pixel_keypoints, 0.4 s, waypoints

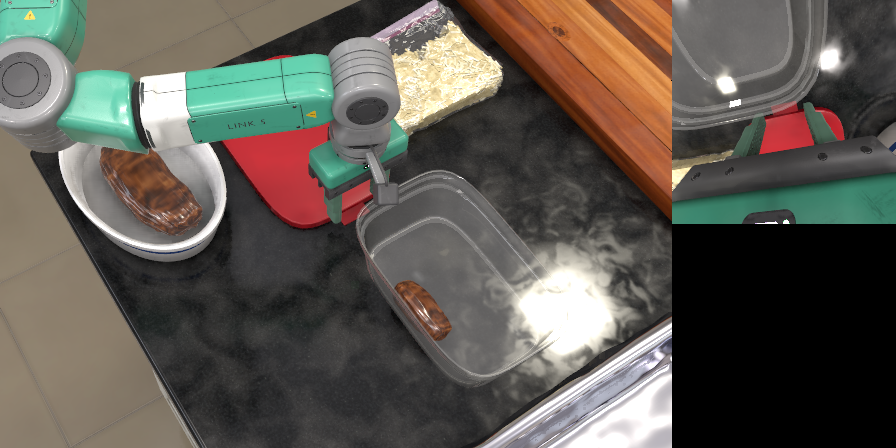R 25 -29 1146, -1 53 85, -84 45 -30, 54. Camera 1911, 2 -52 -85

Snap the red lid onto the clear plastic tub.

R522401522542463521494501521
